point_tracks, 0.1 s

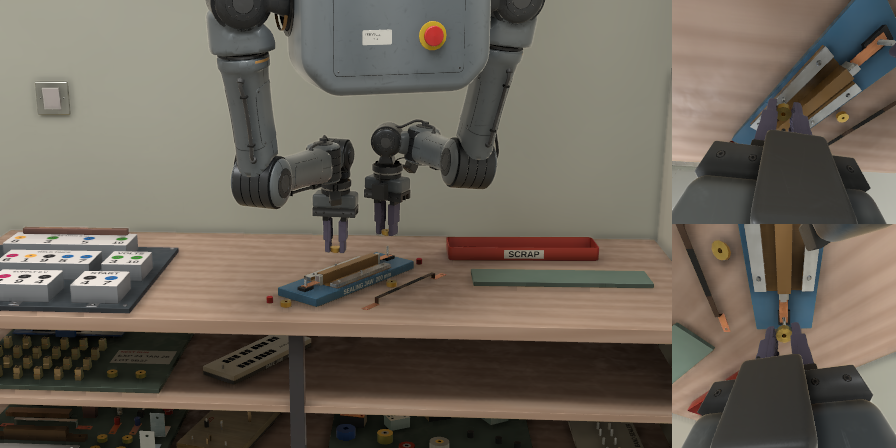R 117 11 2272, 0 96 27, -86 -14 50, 22. L -1 49 2205, 0 96 27, 98 5 -18, 22. Base. Camera 713, -1 -96 -27
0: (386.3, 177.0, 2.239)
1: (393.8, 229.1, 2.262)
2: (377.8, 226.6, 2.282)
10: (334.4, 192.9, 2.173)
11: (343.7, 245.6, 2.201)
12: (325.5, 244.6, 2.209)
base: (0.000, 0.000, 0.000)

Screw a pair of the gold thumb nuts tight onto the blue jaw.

0: (386.5, 178.6, 2.242)
1: (389.8, 230.0, 2.269)
2: (382.2, 228.8, 2.279)
10: (334.4, 194.7, 2.173)
11: (339.0, 247.1, 2.204)
12: (330.2, 246.6, 2.207)
